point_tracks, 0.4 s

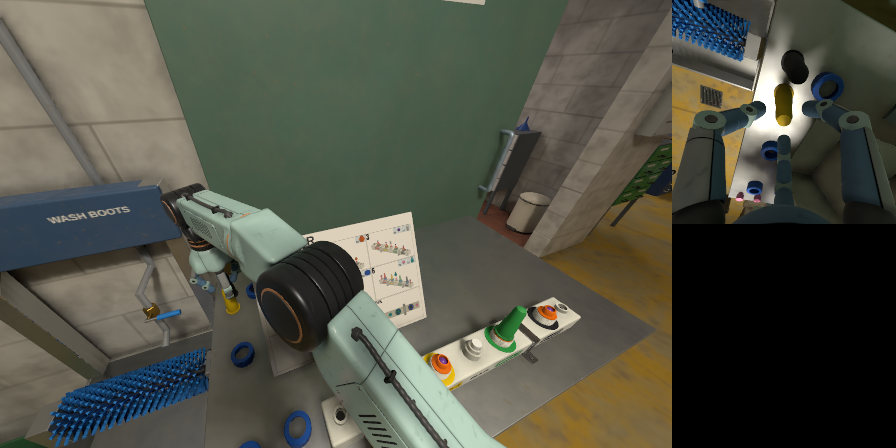R -300 168 601, 1 82 57, 98 -11 16, 48, tips 0 -32 146, 28 16 147, -28 16 147. Base. Camera 574, 0 -83 -56
0: (208.7, 252.0, 0.533)
1: (209.7, 287.6, 0.596)
2: (236.5, 283.6, 0.606)
3: (0.000, -0.032, 0.146)
4: (0.028, 0.016, 0.147)
5: (-0.028, 0.016, 0.147)
base: (0.000, 0.000, 0.000)

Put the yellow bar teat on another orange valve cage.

0: (214.8, 266.9, 0.560)
1: (218.1, 299.0, 0.624)
2: (237.7, 295.9, 0.632)
3: (0.000, -0.024, 0.146)
4: (0.020, 0.011, 0.147)
5: (-0.020, 0.012, 0.147)
